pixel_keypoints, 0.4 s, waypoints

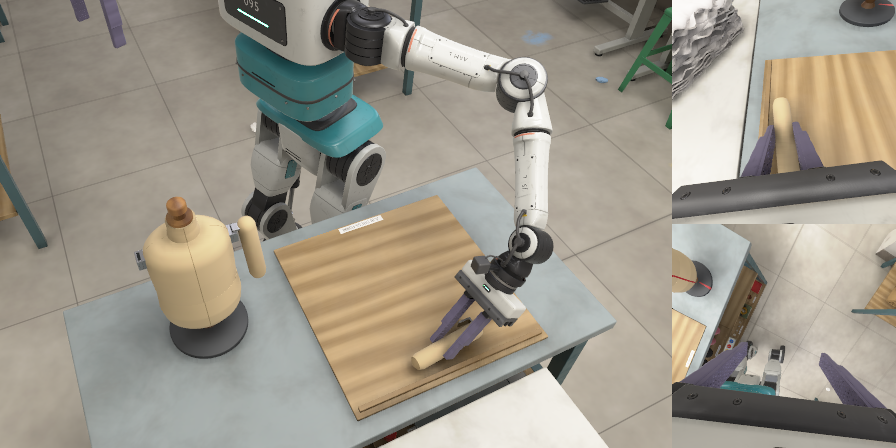R -472 -394 1216, -1 66 75, -71 -53 46, 128. L 210 234 1178, -53 76 38, -51 -64 57, 31. Base. Camera 1078, 0 -66 -75

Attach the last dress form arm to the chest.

R246129500 L647594473601650472615674476
